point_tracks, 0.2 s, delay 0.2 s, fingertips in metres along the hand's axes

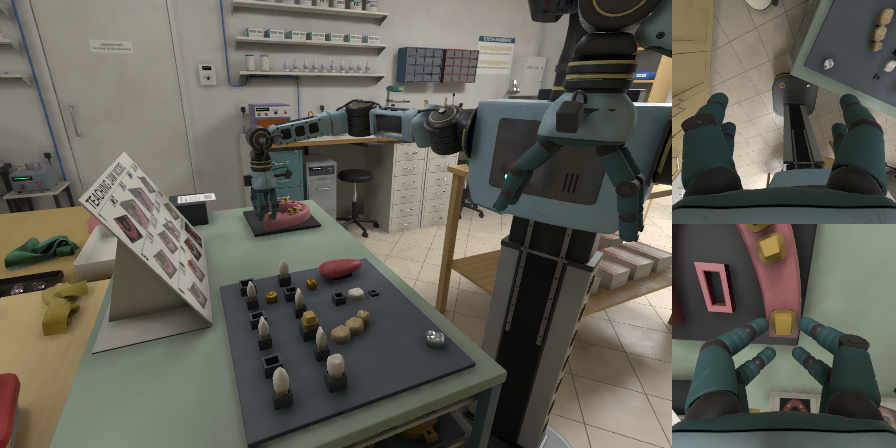R -211 -31 1029, 0 93 37, 46 33 -82, 29, tips 18 -23 131, 19 23 131, -19 17 129, -19 -17 129. L 275 -17 416, 0 93 37, -69 -27 67, 112, tips 19 66 131, 19 -66 131, -19 -66 131, -19 66 131. Base. Camera 418, 0 -93 -37
0: (261.1, 173.3, 0.984)
1: (261.8, 210.2, 1.049)
2: (266.7, 215.4, 1.008)
3 thumb: (0.018, -0.023, 0.131)
4 index: (0.019, 0.023, 0.131)
5 middle: (-0.019, 0.017, 0.129)
6 ring: (-0.019, -0.017, 0.129)
10: (590.1, 104.1, 0.371)
11: (506.6, 197.2, 0.460)
12: (631.8, 223.9, 0.372)
13 thumb: (0.019, 0.066, 0.131)
14 index: (0.019, -0.066, 0.131)
15 middle: (-0.019, -0.066, 0.131)
16 ring: (-0.019, 0.066, 0.131)
base: (0.000, 0.000, 0.000)

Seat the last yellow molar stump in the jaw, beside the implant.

0: (261.2, 168.6, 0.976)
1: (261.8, 206.0, 1.042)
2: (266.9, 211.2, 0.999)
3 thumb: (0.018, -0.024, 0.131)
4 index: (0.019, 0.024, 0.131)
5 middle: (-0.019, 0.024, 0.131)
6 ring: (-0.019, -0.023, 0.131)
10: (590.1, 104.0, 0.372)
11: (506.6, 197.1, 0.460)
12: (631.8, 223.7, 0.372)
